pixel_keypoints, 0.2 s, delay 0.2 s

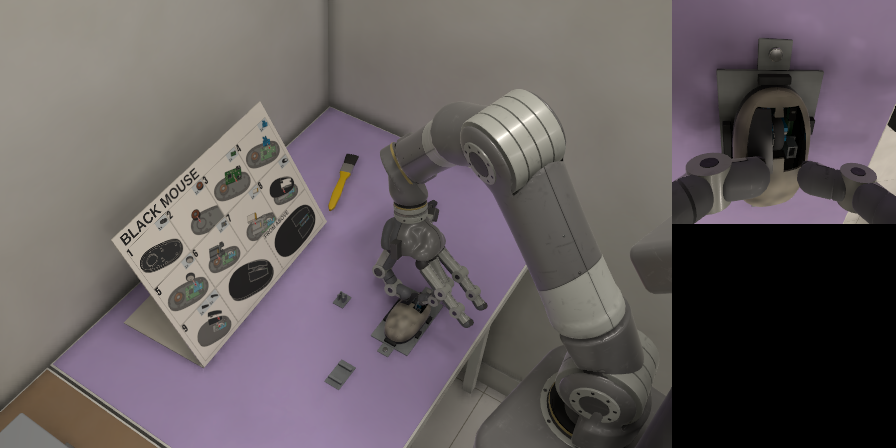R 147 141 1457, 8 89 45, 83 19 -52, 17, tips 0 -21 158, 30 119 161, 0 19 160, -30 120 161. Base. Camera 1220, 0 -68 -74

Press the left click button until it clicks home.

R576536504572617503587623505t500499500i500504496m500499500r500504497 B500500500
